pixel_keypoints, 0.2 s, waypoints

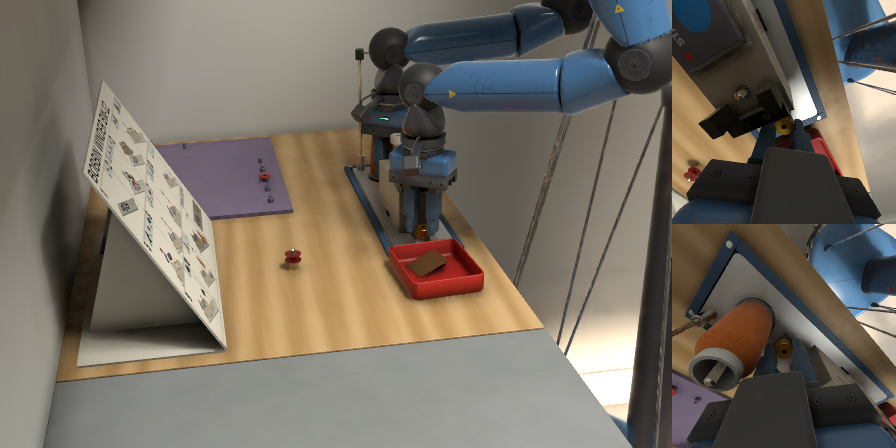R 98 -95 1726, 2 91 40, 89 17 -43, 24. L 137 0 1512, 3 91 41, 89 16 -42, 24. Base. Camera 1480, -3 -91 -41

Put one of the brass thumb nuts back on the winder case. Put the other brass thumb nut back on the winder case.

R553327500539417503567426497 L586393501602504497568493504 B500500500
